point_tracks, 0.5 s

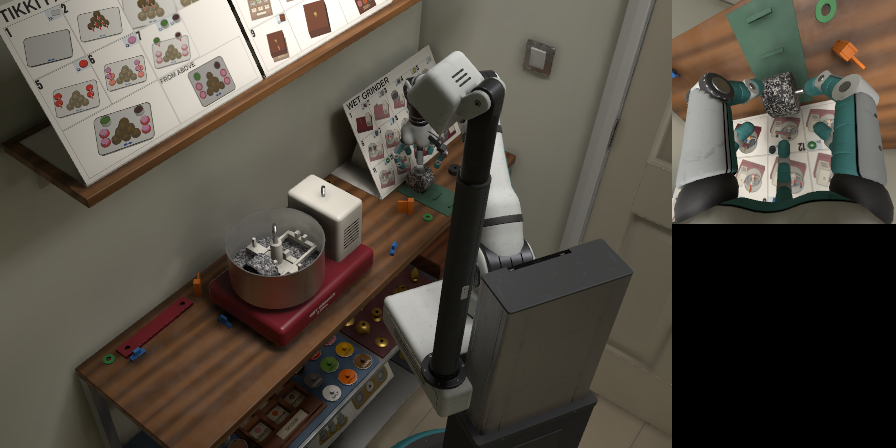R 235 -179 2152, 7 67 74, -93 -22 30, 83, tips 0 -50 146, 48 -16 146, 29 40 146, -29 40 146, -48 -15 147. Base. Camera 2286, 0 -74 -68
0: (418.7, 127.1, 2.063)
1: (436.1, 163.2, 2.137)
2: (401.0, 155.8, 2.168)
3: (0.000, -0.050, 0.146)
4: (0.048, -0.016, 0.146)
5: (0.029, 0.040, 0.146)
6: (-0.029, 0.040, 0.146)
7: (-0.048, -0.015, 0.147)
base: (0.000, 0.000, 0.000)

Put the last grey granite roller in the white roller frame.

0: (419.8, 127.3, 2.068)
1: (437.1, 163.0, 2.142)
2: (401.9, 155.8, 2.172)
3: (0.000, -0.049, 0.146)
6: (-0.028, 0.040, 0.147)
7: (-0.047, -0.015, 0.147)
